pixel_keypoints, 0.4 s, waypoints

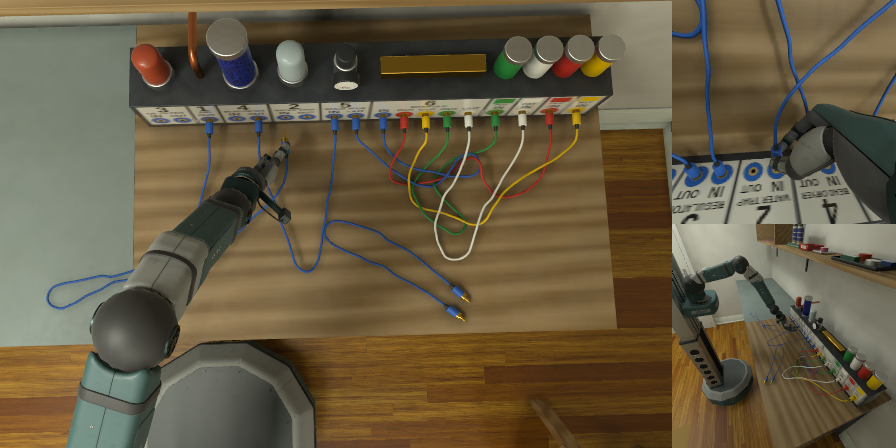R -107 -150 1243, 55 -74 38, -42 15 89, 3, tips 14 35 124, 16 59 124, 7 45 63. Base. Camera 1276, 1 -13 -99

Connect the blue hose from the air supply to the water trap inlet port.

R414440516448375517446378513t502514496i502487496m500499500 B500500500
